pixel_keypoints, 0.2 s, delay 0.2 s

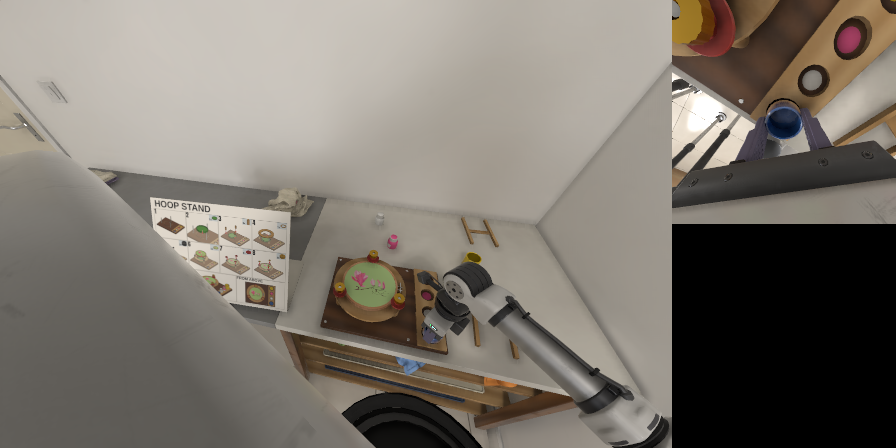R 256 278 584, 1 74 67, 76 -44 47, 46. Base. Camera 646, 0 -73 -68

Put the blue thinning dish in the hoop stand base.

R609627514589670516600649508 B500500500
